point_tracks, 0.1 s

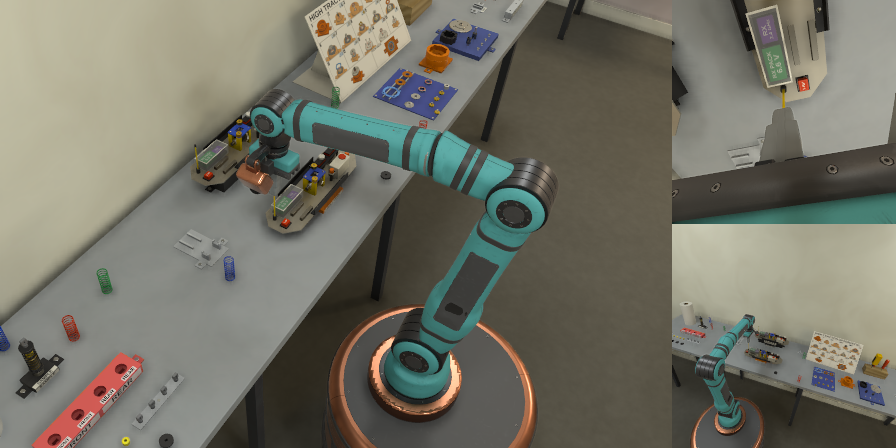R -148 -84 1630, -6 70 71, 86 40 -31, 0. Camera 2125, 6 -68 -73
0: (273.2, 149.4, 1.544)
1: (269.8, 186.6, 1.633)
2: (276.8, 189.7, 1.627)

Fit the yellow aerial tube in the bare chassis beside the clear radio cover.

0: (272.9, 149.7, 1.545)
1: (269.6, 186.9, 1.634)
2: (276.5, 190.1, 1.627)
